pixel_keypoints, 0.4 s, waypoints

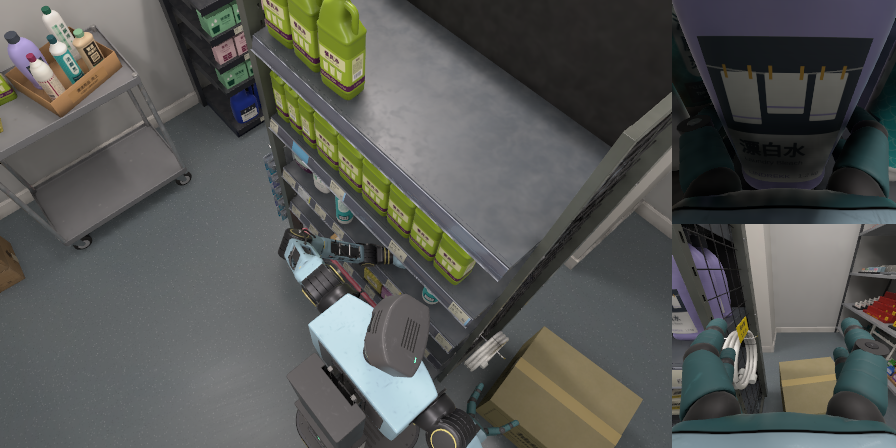R 471 537 1456, 77 -57 29, 64 67 -38, 112, tips 19 -67 131, 19 67 130, -19 67 130, -19 -67 131. L 332 111 1733, 100 -1 -2, 0 88 -48, 103, tips 19 59 131, 19 -59 131, -19 -57 132, -19 57 132. Base. Camera 1655, -3 -48 -88

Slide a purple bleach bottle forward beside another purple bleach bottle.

R629812500641744499674798499t500499500i500500500r500500500 L534581473571594480564552477t500473503i500541501m500539500r500462501 B500500500
